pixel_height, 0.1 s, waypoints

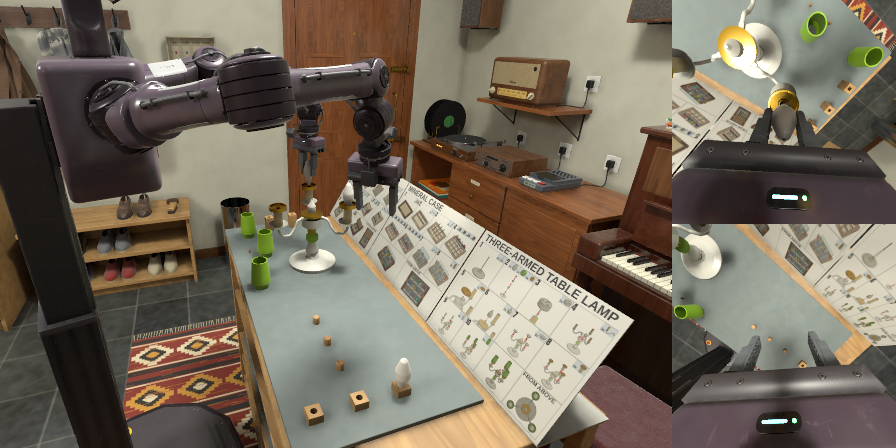R 95 344 864, 9 98 19, 91 0 -42, 68. L -89 414 1358, -1 100 -1, -76 0 65, 33. Base. Camera 714, 1 41 91, 100 -1 0

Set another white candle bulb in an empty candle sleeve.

R375206369500499500500 L308172295500500500467 B500500500
